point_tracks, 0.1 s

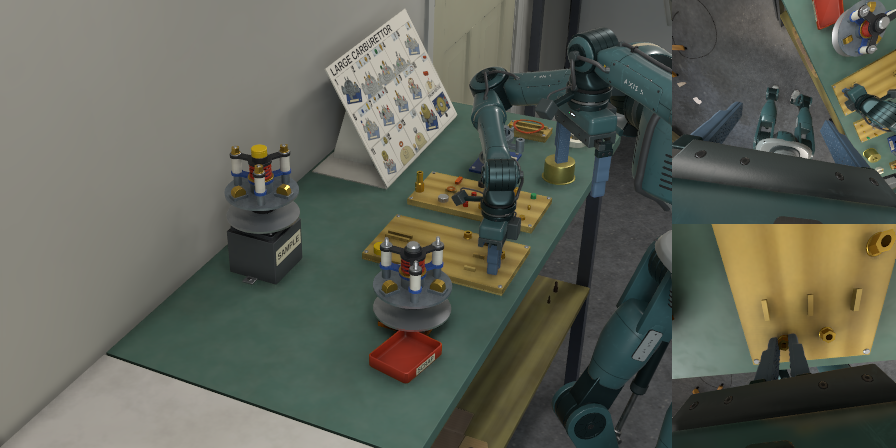R 320 84 2098, 2 86 52, 36 -49 80, 14. L 394 -85 1677, 2 85 52, -29 -49 82, 110. Base. Camera 1198, -2 -85 -52
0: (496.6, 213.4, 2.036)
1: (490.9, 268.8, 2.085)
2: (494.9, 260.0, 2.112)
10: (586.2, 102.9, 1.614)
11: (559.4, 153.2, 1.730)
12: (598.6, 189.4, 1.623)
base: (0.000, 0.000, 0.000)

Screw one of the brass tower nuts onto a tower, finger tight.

0: (495.6, 208.3, 2.027)
1: (490.5, 263.4, 2.078)
2: (493.4, 256.0, 2.101)
